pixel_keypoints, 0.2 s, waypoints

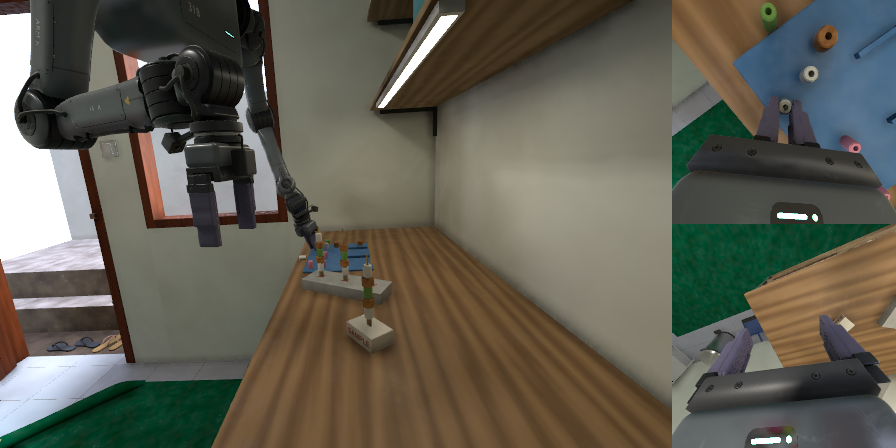R -158 7 459, 6 98 21, 19 -22 96, 94. L -92 93 1302, 32 83 45, 69 12 -71, 18. Base. Camera 394, -6 -98 -21

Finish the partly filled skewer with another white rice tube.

R383383501 L467486486479522490476521483
